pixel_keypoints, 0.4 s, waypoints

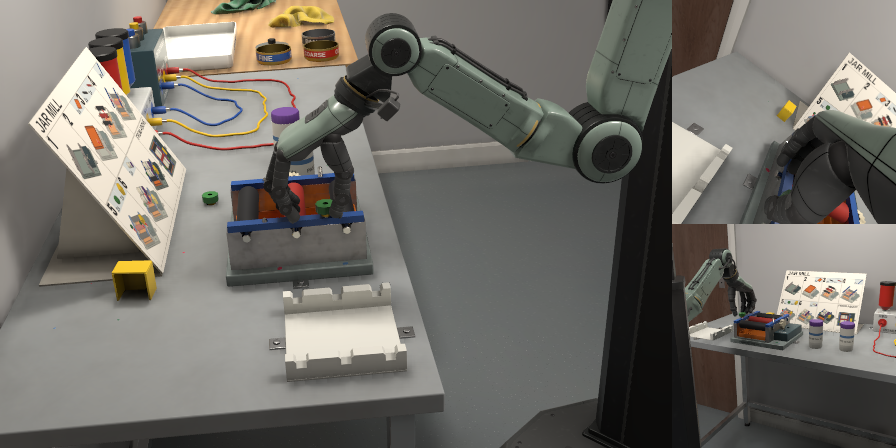R -33 -23 1218, 6 89 45, -100 5 3, 42, tips 19 24 149, 27 85 150, 5 86 150, -17 86 145. Base. Camera 646, -5 -89 -45

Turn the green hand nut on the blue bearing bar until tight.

R498369480519485482479485481t501503500i500500500m500499500r500499500 B500500500
